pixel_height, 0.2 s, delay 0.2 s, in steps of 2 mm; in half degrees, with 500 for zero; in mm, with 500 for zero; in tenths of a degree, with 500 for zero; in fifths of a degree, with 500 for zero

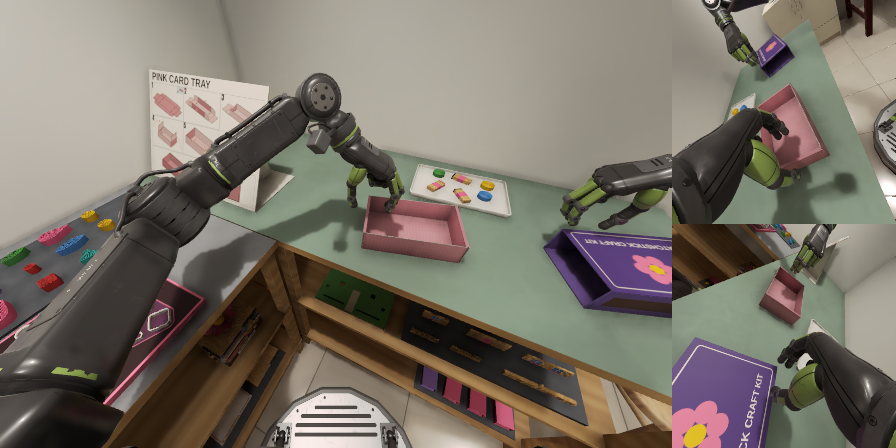R 500 307 317, 0 100 0, -94 0 34, 37, tips 14 21 124, 23 73 125, 6 73 125, -10 40 66, -22 39 60. L 75 307 369, 2 100 -2, -99 2 13, 56, tips 15 -11 125, 24 -82 125, 7 -83 125, -10 -40 66, -22 -39 60. Base. Head 0 45. Camera 1204, 0 71 71, 100 0 0

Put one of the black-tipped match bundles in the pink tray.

R589220448500500500501t500500500i500499500m500499500r500500500l500500500 L371203448500500500499t500500500i500500500m500500500r500500500l500500499 B500455609
